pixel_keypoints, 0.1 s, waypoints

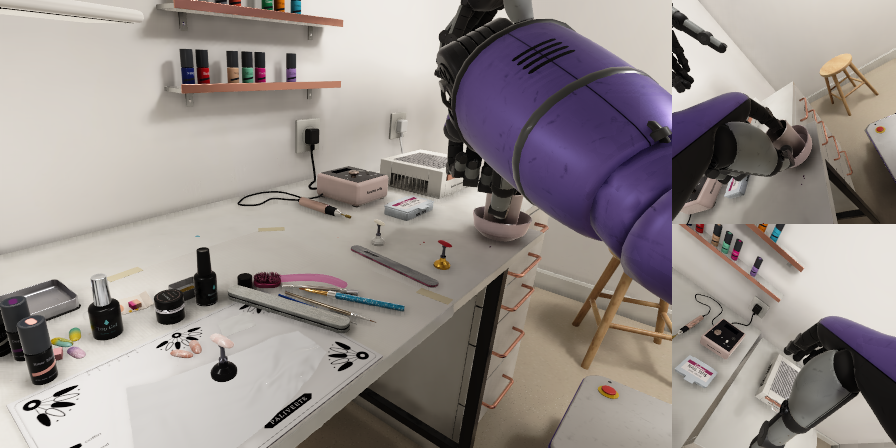R 325 -338 953, -4 93 36, -75 -26 61, 168, tips 26 -18 216, 37 182 218, 7 183 219, -22 184 213, -49 181 180. L 283 -13 785, 6 84 55, -44 52 -74, 0, tips 36 -100 205, 36 -158 219, 9 -70 112, -17 -66 103, -36 -67 95. Camera 314, 4 -93 -36

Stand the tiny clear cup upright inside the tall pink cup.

R655178500 L666376487656476486658465491t500500500i500500500m500500500r499501500l501500500
